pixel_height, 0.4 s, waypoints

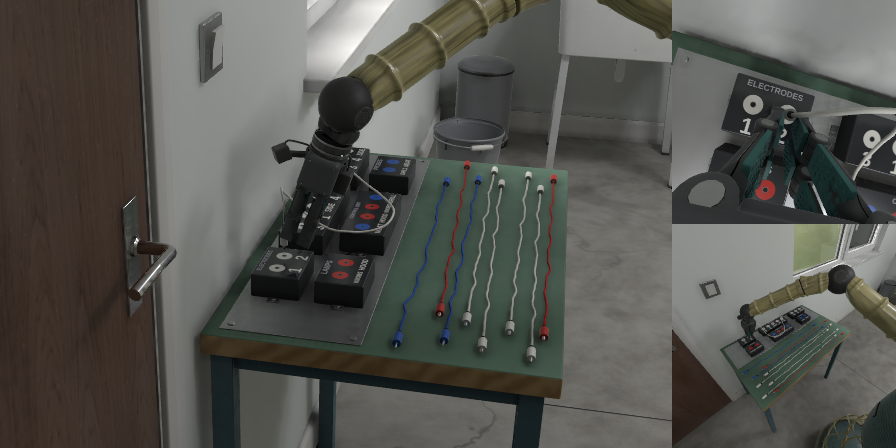R -45 709 1587, -31 95 6, 20 0 98, 12. Camera 802, 1 40 92, 100 -2 0

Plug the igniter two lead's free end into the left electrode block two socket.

R298236080503500499488
